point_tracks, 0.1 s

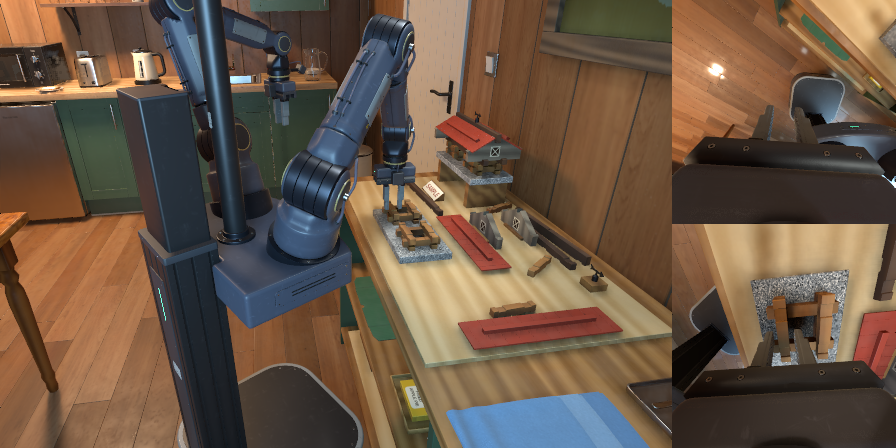R 166 -57 1311, 2 90 44, 99 -8 12, 28. L -169 -324 1399, 2 90 44, 62 34 -71, 29. Base. Camera 610, -1 -90 -44
0: (393.6, 164.4, 1.259)
1: (383.8, 204.2, 1.308)
2: (399.9, 203.0, 1.314)
10: (278.2, 79.3, 1.345)
11: (285.3, 120.6, 1.381)
12: (276.8, 117.9, 1.416)
base: (0.000, 0.000, 0.000)

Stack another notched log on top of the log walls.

0: (399.9, 161.9, 1.227)
1: (390.3, 202.4, 1.279)
2: (405.3, 201.9, 1.280)
10: (278.2, 79.3, 1.345)
11: (285.2, 120.7, 1.381)
12: (276.7, 117.9, 1.416)
